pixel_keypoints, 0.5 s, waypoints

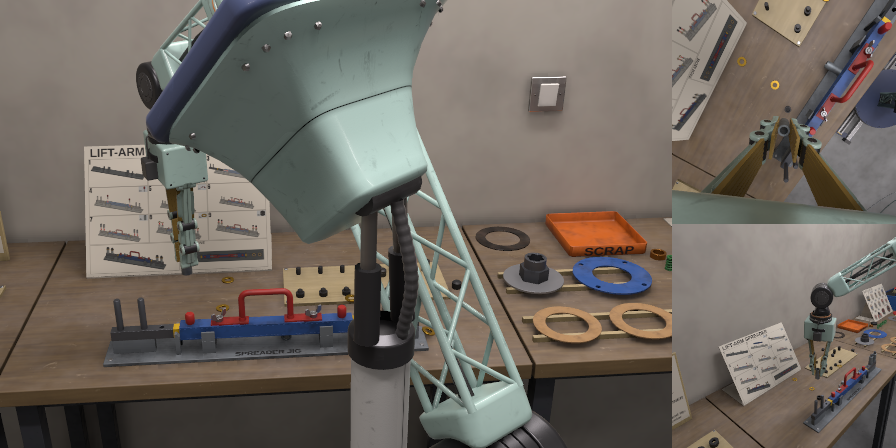R -292 55 1545, 1 89 45, 48 39 -79, 20. Base. Camera 869, 0 -91 -42

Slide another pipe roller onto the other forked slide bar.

R303476449308562444312567455 B500500500
